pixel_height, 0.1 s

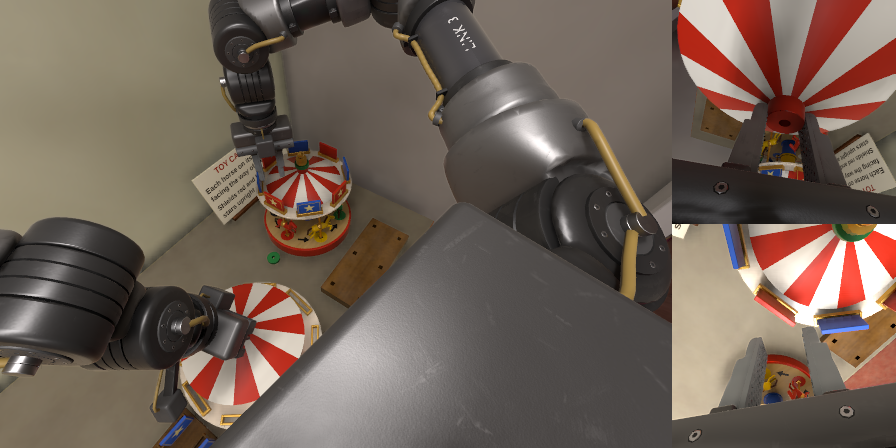R -143 460 491, 0 100 0, 96 0 28, 32. L -154 468 160, 13 93 34, -94 0 35, 28. Base. Camera 762, 0 80 60, 100 0 0

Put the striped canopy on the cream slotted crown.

R270171302 L236321294500500500492 B500500500
